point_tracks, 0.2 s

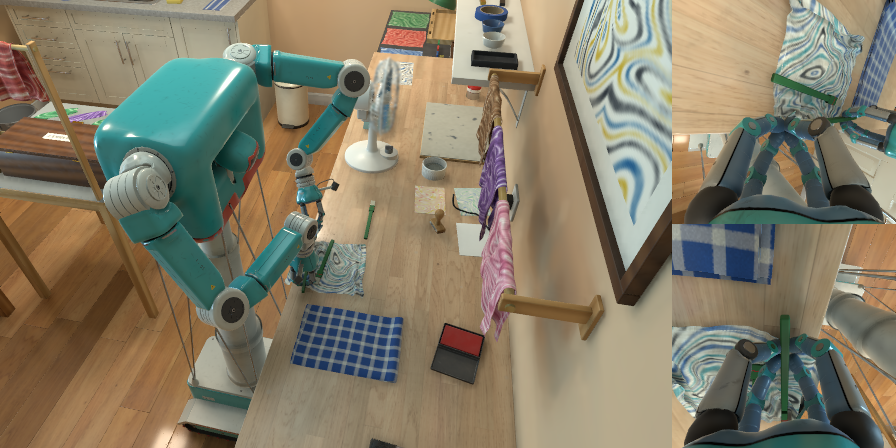R -90 163 1389, 1 72 69, -64 -53 56, 9, tips 0 -10 123, 13 0 123, 0 13 122, -10 0 122. L -63 3 1514, 23 96 15, 72 -6 -69, 0, tips 0 7 122, 7 0 121, 0 -5 120, -6 0 121. Base. Camera 2011, -1 -73 -69
0: (301.8, 250.9, 1.306)
1: (307.3, 282.2, 1.381)
2: (301.1, 276.2, 1.397)
3: (0.000, -0.010, 0.123)
4: (0.013, 0.000, 0.123)
5: (0.000, 0.013, 0.122)
6: (-0.010, 0.000, 0.122)
10: (306.1, 187.1, 1.496)
11: (317.2, 223.9, 1.507)
12: (312.8, 224.3, 1.521)
13: (0.000, 0.007, 0.122)
14: (0.007, 0.000, 0.121)
15: (0.000, -0.005, 0.120)
16: (-0.006, 0.000, 0.121)
base: (0.000, 0.000, 0.000)

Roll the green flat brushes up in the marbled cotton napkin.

0: (301.5, 253.2, 1.299)
1: (305.9, 283.5, 1.377)
2: (301.7, 279.4, 1.388)
3: (0.000, 0.005, 0.114)
4: (-0.010, 0.000, 0.109)
5: (0.000, -0.007, 0.111)
6: (0.009, 0.000, 0.110)
10: (306.1, 187.1, 1.496)
11: (317.2, 223.8, 1.507)
12: (312.8, 224.2, 1.521)
13: (0.000, -0.001, 0.117)
14: (-0.005, 0.000, 0.114)
15: (0.000, 0.004, 0.115)
16: (0.005, 0.000, 0.114)
